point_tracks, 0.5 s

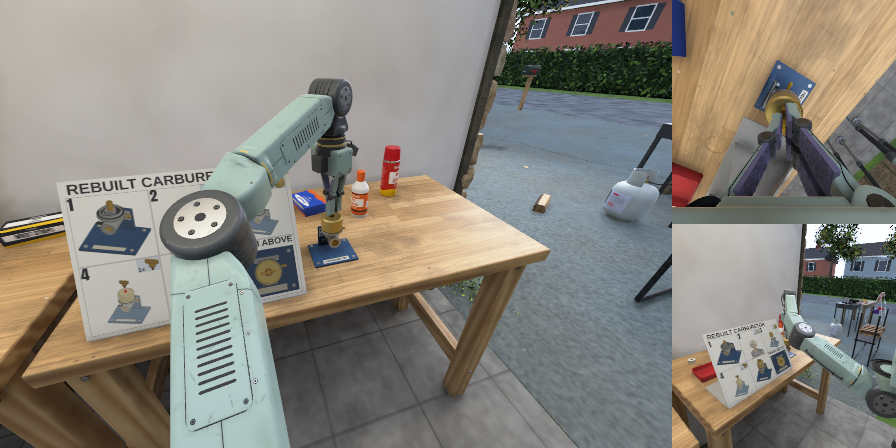R -10 -45 655, 0 85 52, 73 36 -59, 3. Base. Head -21 31. Camera 451, 0 -85 -52
0: (330.3, 157.8, 0.593)
1: (327.6, 203.6, 0.662)
2: (334.2, 206.5, 0.649)
base: (0.000, 0.000, 0.000)
head: (-0.360, 0.548)

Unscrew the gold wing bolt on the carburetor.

0: (330.3, 156.9, 0.592)
1: (327.0, 204.9, 0.652)
2: (334.7, 203.7, 0.657)
